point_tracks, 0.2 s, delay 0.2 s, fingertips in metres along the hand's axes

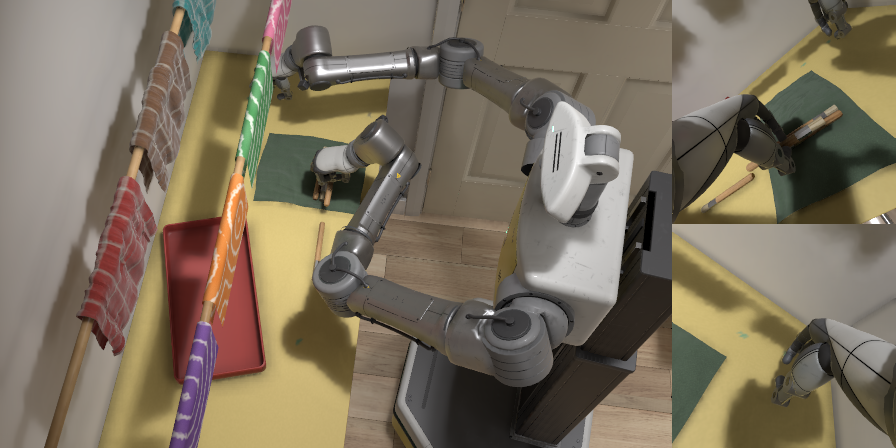R -160 -322 2032, 0 47 88, -98 -19 10, 11, tips 17 31 122, 18 70 124, 7 47 80, -11 44 71. L -9 -109 1916, 0 48 88, 99 13 -8, 1, tips 18 -40 122, 19 -65 123, 7 -48 70, -11 -46 61. Base. Camera 2441, 0 -47 -88
0: (268.5, 65.2, 1.926)
1: (277.8, 96.9, 2.031)
2: (266.1, 94.8, 2.034)
3 thumb: (0.017, 0.031, 0.122)
4 index: (0.018, 0.070, 0.124)
5 middle: (0.007, 0.047, 0.080)
6 ring: (-0.011, 0.044, 0.071)
10: (331.0, 149.6, 1.811)
11: (335.6, 178.1, 1.916)
12: (327.1, 177.0, 1.917)
13 thumb: (0.018, -0.040, 0.122)
14 index: (0.019, -0.065, 0.123)
15 middle: (0.007, -0.048, 0.070)
16 ring: (-0.011, -0.046, 0.061)
base: (0.000, 0.000, 0.000)

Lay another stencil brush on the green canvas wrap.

0: (268.6, 65.3, 1.927)
1: (277.9, 97.0, 2.031)
2: (266.2, 94.9, 2.034)
3 thumb: (0.016, 0.031, 0.122)
5 middle: (0.007, 0.047, 0.079)
10: (332.8, 142.3, 1.839)
11: (337.0, 170.6, 1.944)
12: (328.9, 169.5, 1.945)
13 thumb: (0.016, -0.045, 0.120)
14 index: (0.019, -0.061, 0.122)
16 ring: (-0.011, -0.046, 0.062)
